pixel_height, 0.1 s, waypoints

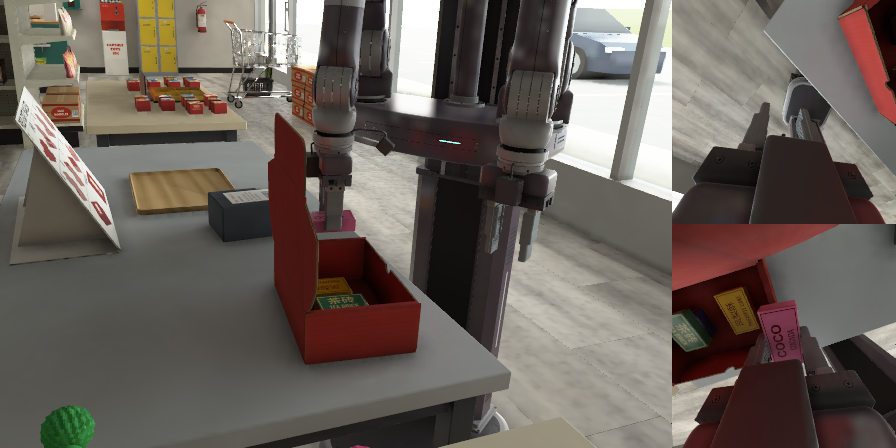R 4 349 989, 0 100 7, -19 -7 98, 44. L 271 331 831, 0 100 0, -82 0 57, 40. Base. Camera 472, 1 34 94, 100 -4 0

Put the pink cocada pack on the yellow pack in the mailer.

R328231122491493500497 L507246141 B500500500
